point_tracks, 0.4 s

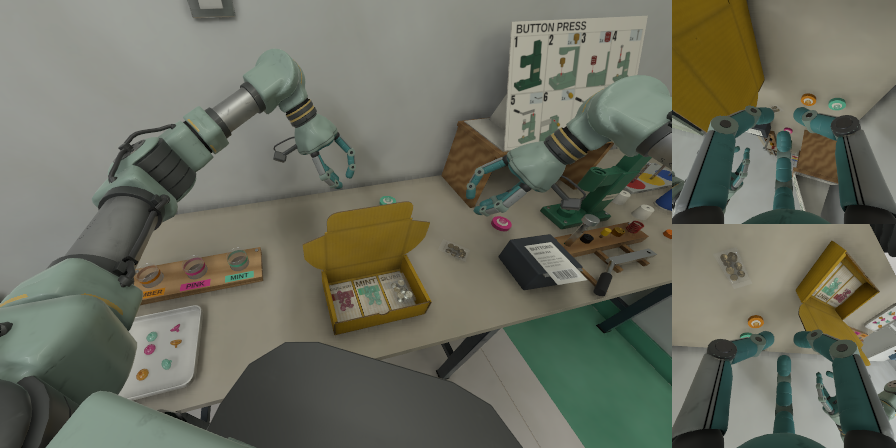R 305 -47 563, -48 51 71, -86 -11 -50, 27, tips 0 -22 147, 18 11 146, -18 11 146. L 9 -109 625, 48 70 52, -59 -18 79, 27, tips 0 21 147, 18 -11 146, -18 -11 147. Base. Head 16 45. Camera 594, 0 -70 -71
0: (537.3, 162.9, 0.477)
1: (485.5, 202.5, 0.574)
2: (472.5, 199.2, 0.551)
3: (0.000, -0.022, 0.147)
4: (0.018, 0.011, 0.146)
5: (-0.018, 0.011, 0.146)
10: (312.0, 131.5, 0.563)
11: (333.3, 176.2, 0.643)
12: (345.1, 177.1, 0.606)
13: (0.000, 0.021, 0.147)
14: (0.018, -0.011, 0.146)
15: (-0.018, -0.011, 0.147)
base: (0.000, 0.000, 0.000)
head: (0.280, 0.785)

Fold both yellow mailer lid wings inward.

0: (541.3, 163.8, 0.473)
1: (488.5, 203.4, 0.571)
2: (475.4, 200.0, 0.547)
4: (0.018, 0.010, 0.147)
5: (-0.018, 0.010, 0.147)
10: (313.8, 131.2, 0.557)
11: (334.9, 176.2, 0.638)
12: (347.0, 177.2, 0.602)
13: (0.000, 0.022, 0.147)
14: (0.019, -0.011, 0.147)
base: (-0.022, -0.079, 0.180)
head: (0.282, 0.786)
